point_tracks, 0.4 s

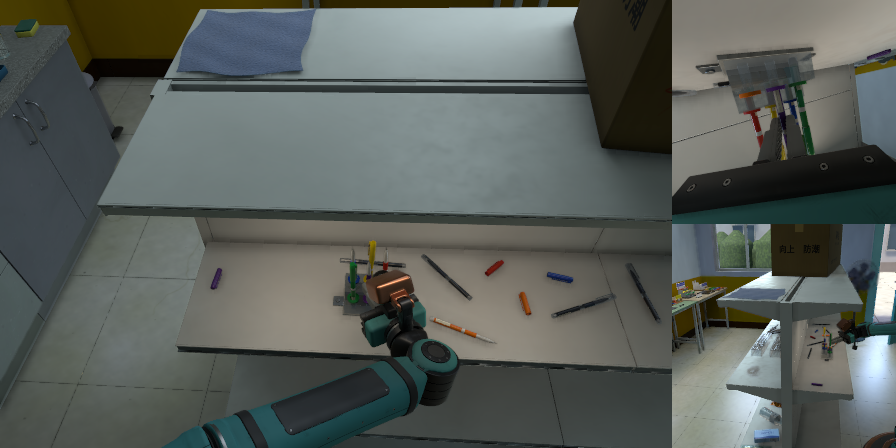R 69 127 1006, -37 -51 78, -92 31 -23, 8. Base. Camera 923, -4 -67 -74
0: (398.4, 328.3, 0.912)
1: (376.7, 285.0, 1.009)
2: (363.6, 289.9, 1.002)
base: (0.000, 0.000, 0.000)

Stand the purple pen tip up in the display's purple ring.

0: (398.0, 334.5, 0.928)
1: (376.0, 291.9, 1.025)
2: (364.4, 296.3, 1.019)
